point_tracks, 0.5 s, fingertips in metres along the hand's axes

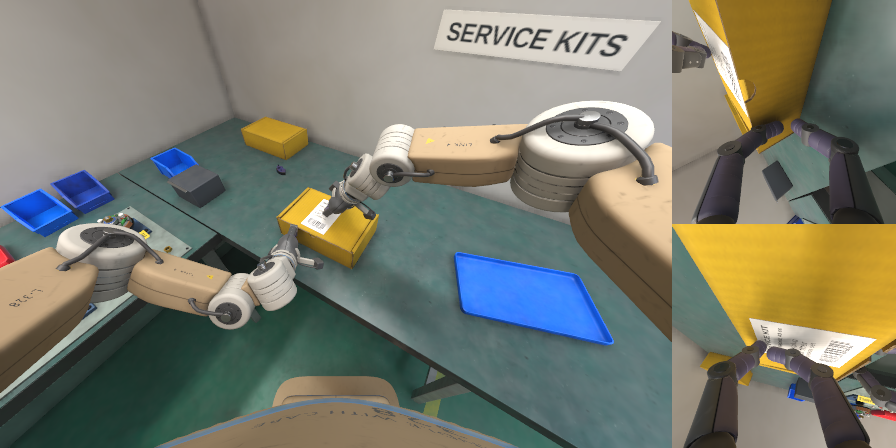R -23 -44 635, -37 18 91, -54 75 -38, 1, tips 0 -29 151, 0 -12 137. L -117 38 619, -3 -29 96, -19 94 28, 8, tips 0 16 146, 0 -8 143. Base. Head 0 48. Camera 1331, 0 -67 -75
0: (344.5, 194.7, 0.525)
1: (329.0, 204.7, 0.639)
2: (324.9, 210.1, 0.631)
3 thumb: (0.000, -0.029, 0.151)
4 index: (0.000, -0.012, 0.137)
10: (284.5, 255.3, 0.504)
11: (292.1, 241.3, 0.622)
12: (293.5, 232.0, 0.615)
13 thumb: (0.000, 0.016, 0.146)
14 index: (0.000, -0.008, 0.143)
base: (0.000, 0.000, 0.000)
head: (-0.002, 0.839)

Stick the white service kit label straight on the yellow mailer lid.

0: (344.9, 192.3, 0.532)
1: (329.1, 202.9, 0.644)
2: (325.3, 208.0, 0.636)
3 thumb: (0.000, 0.005, 0.139)
4 index: (0.000, -0.012, 0.138)
10: (284.9, 254.6, 0.505)
11: (291.9, 244.2, 0.627)
12: (294.3, 228.4, 0.614)
14 index: (0.000, -0.028, 0.150)
